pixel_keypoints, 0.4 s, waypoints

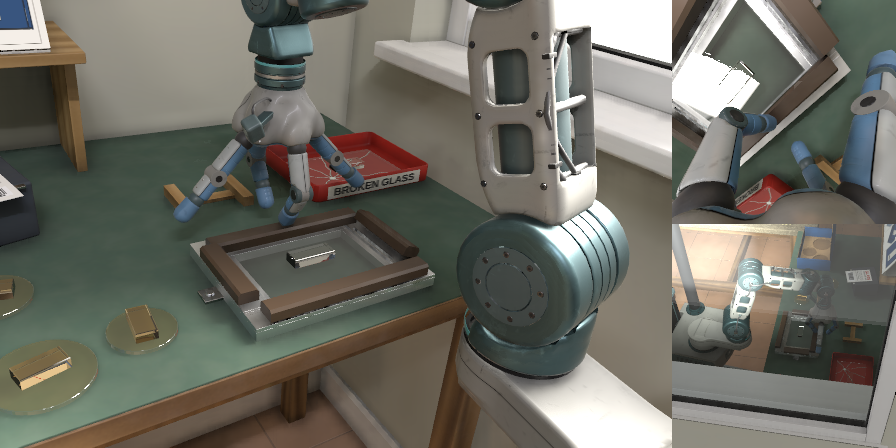R -77 -24 787, -7 88 46, -54 -42 73, 35, tips 0 -26 156, 124 0 138, 0 28 157, -124 0 139. Camera 1203, 8 -88 -47

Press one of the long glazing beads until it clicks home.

R442339499450485501429456504t500496503i500500500m500500500r500500500
